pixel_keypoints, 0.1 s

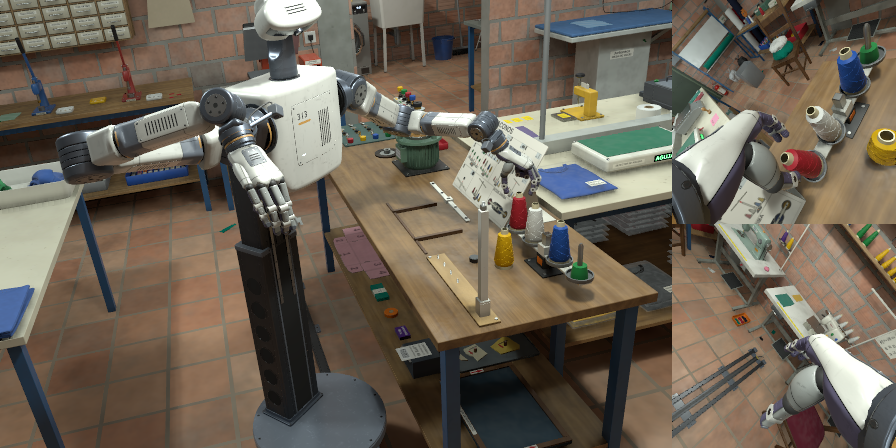R -120 -16 1200, 9 90 43, 59 30 -75, 96, tips 15 -12 123, 21 106 124, 4 106 125, -13 107 122, -28 104 102. L 549 -102 1892, 11 89 44, -95 -3 31, 55, tips 15 -11 124, 24 -81 125, 7 -82 125, -10 -40 60, -22 -40 55. Base. Camera 976, -10 -89 -44

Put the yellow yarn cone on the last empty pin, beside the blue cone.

R427398500t500500500 L677389476665446476689446477t500499500i499500500m500500500r500500503l500500501 B500500500
